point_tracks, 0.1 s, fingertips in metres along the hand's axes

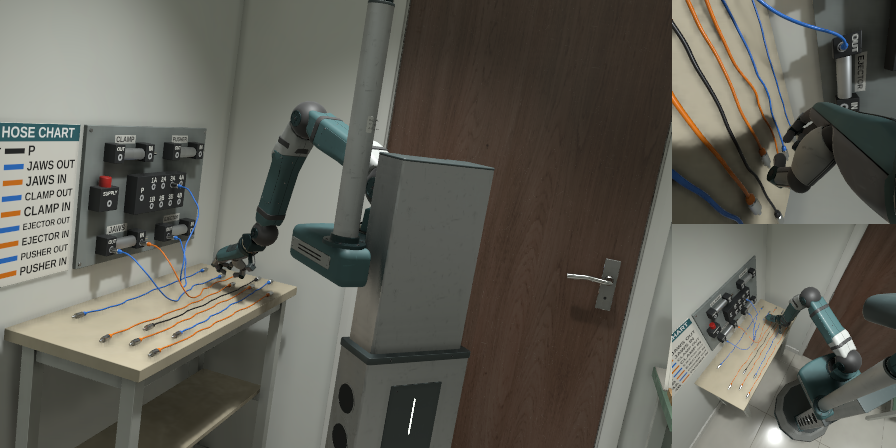R -322 157 2062, -4 73 68, -94 -25 21, 11, tips 17 28 106, 18 66 108, 7 43 74. Base. Camera 602, 15 -97 -18
0: (226.8, 246.8, 1.980)
1: (234.0, 276.0, 2.059)
2: (224.7, 273.2, 2.065)
3 thumb: (0.017, 0.028, 0.106)
4 index: (0.018, 0.066, 0.108)
5 middle: (0.007, 0.043, 0.074)
base: (0.000, 0.000, 0.000)

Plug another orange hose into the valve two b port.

0: (227.4, 253.3, 1.997)
1: (235.0, 282.1, 2.075)
2: (225.8, 279.3, 2.082)
3 thumb: (0.017, 0.028, 0.107)
5 middle: (0.007, 0.044, 0.073)
